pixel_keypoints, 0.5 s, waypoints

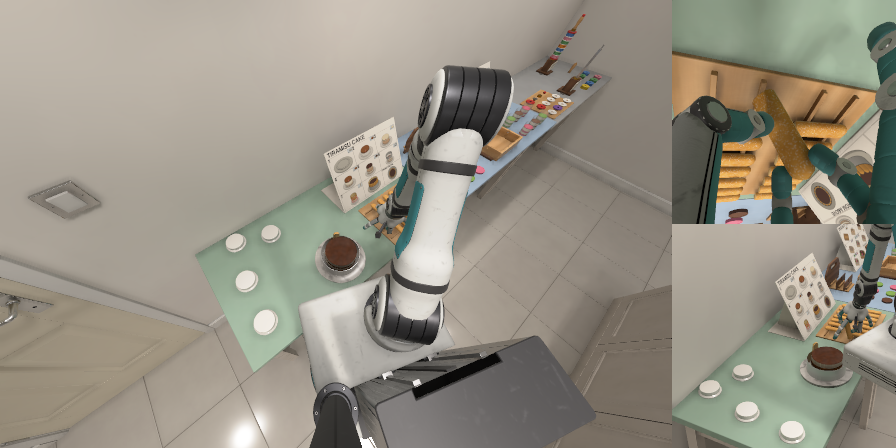R 216 -20 962, 5 17 98, -5 -98 17, 40, tips 0 -27 144, 93 -30 143, 18 22 145, -19 23 145, -95 -31 142. Base. Camera 888, 0 -54 -84

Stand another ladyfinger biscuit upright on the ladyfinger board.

R548502520545498527546482502t500501500i500500500m497499499r504499499l501501501 B500500500
